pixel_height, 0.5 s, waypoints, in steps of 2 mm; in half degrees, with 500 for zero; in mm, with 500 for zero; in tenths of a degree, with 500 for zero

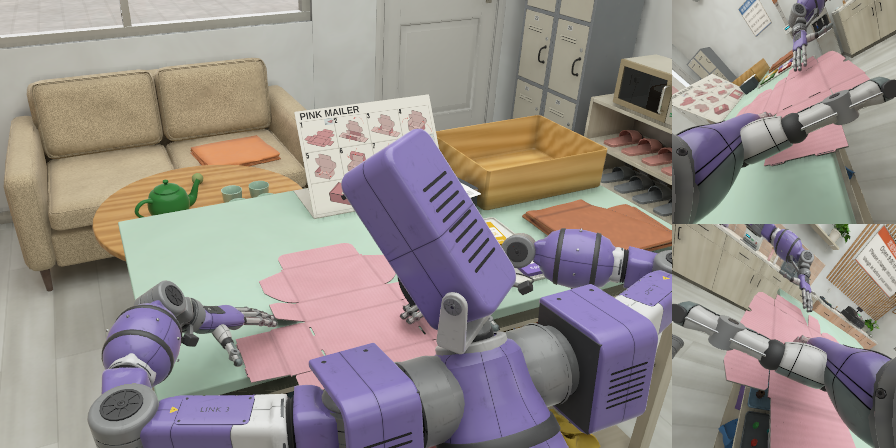R 238 861 1098, -12 99 0, -99 -12 -5, 96, tips 122 1 31, 27 141 99, 4 151 104, -17 143 100. L -209 853 1011, 11 99 10, -73 15 -66, 96, tips 122 -1 31, 26 -142 99, 5 -151 105, -17 -143 100. Base. Camera 1679, 0 48 88, 100 1 0

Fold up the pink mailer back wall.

R428361406499496498500t501500501i500500500m500500500r500501500 L216340403496501491500t500500500i500500499m500500501r500500500 B500500500
